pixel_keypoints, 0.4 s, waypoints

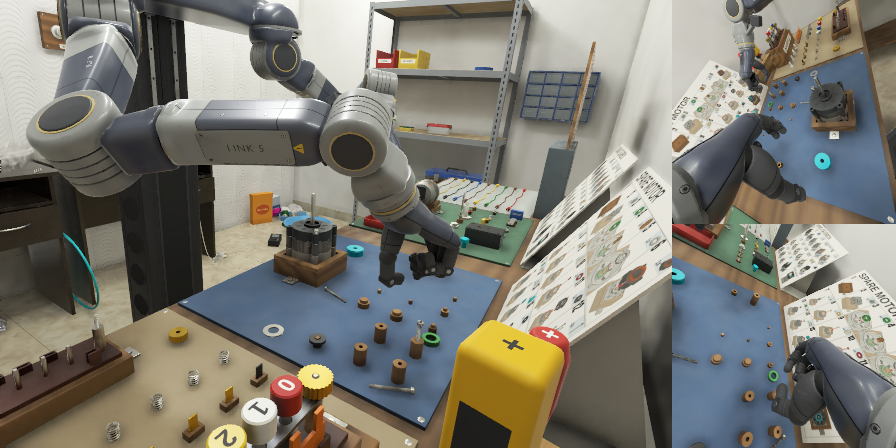R 99 83 523, -6 94 34, 86 -13 50, 9, tips 17 30 106, 18 64 107, 6 44 74, -9 40 66, -21 39 59. L 72 -79 819, -7 95 32, -4 -32 95, 86, tips 15 4 124, 24 -97 125, 7 -97 125, -10 -40 66, -21 -39 59. Base. Camera 332, 6 -95 -32

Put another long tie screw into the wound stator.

R599512474576643467595634473t500500500i500500500m500500500r500500500l500500500 L538358500t500500500i500500500r500500500l500500500 B500500500
